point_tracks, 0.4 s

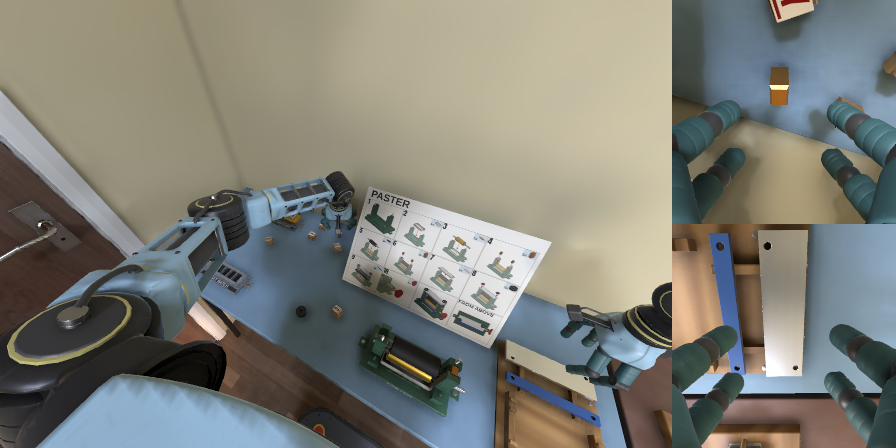R 494 264 460, 0 70 71, 48 -62 62, 58, tips 19 -37 131, 19 37 131, -19 37 131, -19 -37 131. L 10 -5 815, 1 42 91, -100 -3 3, 55, tips 18 35 131, 19 -36 131, -19 -36 131, -19 35 131. Base. Camera 638, 0 -70 -71
0: (635.8, 332.0, 0.375)
1: (584.1, 373.9, 0.436)
2: (576.8, 335.7, 0.485)
3: (0.019, -0.037, 0.131)
4: (0.019, 0.037, 0.131)
5: (-0.019, 0.037, 0.131)
6: (-0.019, -0.037, 0.131)
10: (337.8, 205.2, 0.706)
11: (327.4, 221.2, 0.816)
12: (348.3, 221.9, 0.814)
13: (0.018, 0.035, 0.131)
14: (0.019, -0.036, 0.131)
15: (-0.019, -0.036, 0.131)
16: (-0.019, 0.035, 0.131)
base: (0.000, 0.000, 0.000)

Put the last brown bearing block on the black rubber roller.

0: (635.7, 332.0, 0.375)
1: (584.1, 374.0, 0.436)
2: (576.8, 335.6, 0.485)
3: (0.019, -0.038, 0.131)
4: (0.019, 0.038, 0.131)
5: (-0.019, 0.038, 0.131)
6: (-0.019, -0.038, 0.131)
10: (339.1, 209.9, 0.729)
11: (334.1, 225.3, 0.838)
12: (344.2, 225.8, 0.837)
13: (0.018, 0.015, 0.131)
14: (0.019, -0.015, 0.131)
15: (-0.019, -0.016, 0.131)
16: (-0.019, 0.015, 0.131)
